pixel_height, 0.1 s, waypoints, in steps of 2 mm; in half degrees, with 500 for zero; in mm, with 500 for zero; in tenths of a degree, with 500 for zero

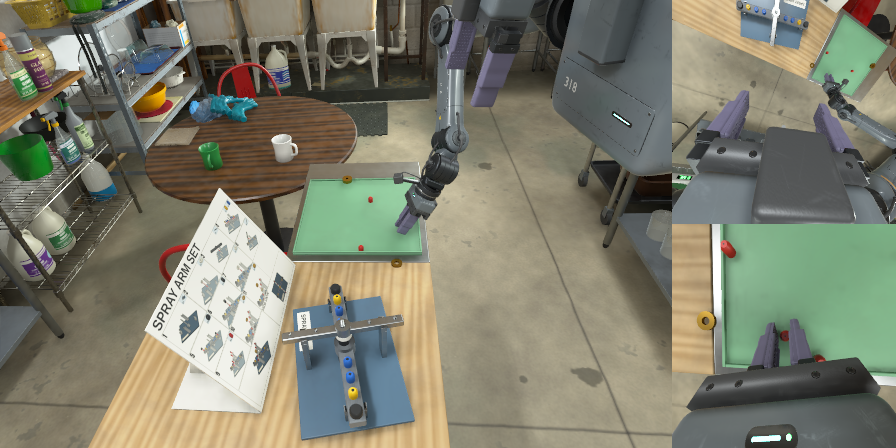R 123 811 973, -50 86 -5, -9 0 100, 19. L 163 233 586, -17 98 11, -13 -13 98, 94. Base. Camera 1687, -5 63 78, 100 8 0

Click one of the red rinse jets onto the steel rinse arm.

R401226438500500500481 L469077727499500499500 B500500500
